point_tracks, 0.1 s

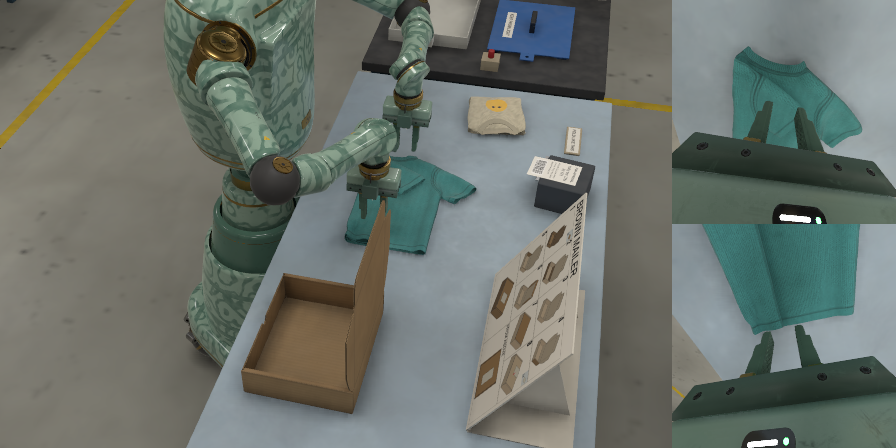R 83 -22 1964, 1 75 66, 97 16 -20, 31. L 170 -195 2160, 1 75 66, 97 16 -19, 32. Base. Camera 1366, -1 -75 -66
0: (373.1, 170.0, 1.886)
1: (361.1, 211.1, 1.969)
2: (383.6, 214.7, 1.959)
10: (406.8, 101.9, 2.081)
11: (415.1, 144.8, 2.155)
12: (394.2, 141.8, 2.165)
base: (0.000, 0.000, 0.000)

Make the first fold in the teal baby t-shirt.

0: (385.1, 172.8, 1.882)
1: (373.6, 213.7, 1.966)
2: (394.8, 217.1, 1.956)
10: (421.9, 107.5, 2.067)
11: (429.2, 150.4, 2.141)
12: (409.3, 147.6, 2.150)
